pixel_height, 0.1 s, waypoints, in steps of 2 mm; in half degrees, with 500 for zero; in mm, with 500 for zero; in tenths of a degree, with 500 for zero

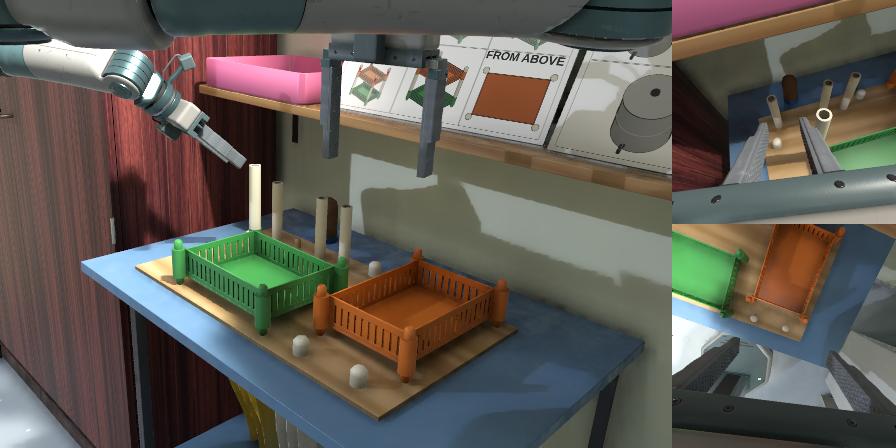R 59 185 783, 0 100 0, 84 0 -55, 128. L -196 302 1219, 61 65 45, 59 0 -81, 45. Base. Camera 1275, 1 34 94, 100 -4 0

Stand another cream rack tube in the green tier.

R376157545 L247168469500504500497 B500500500
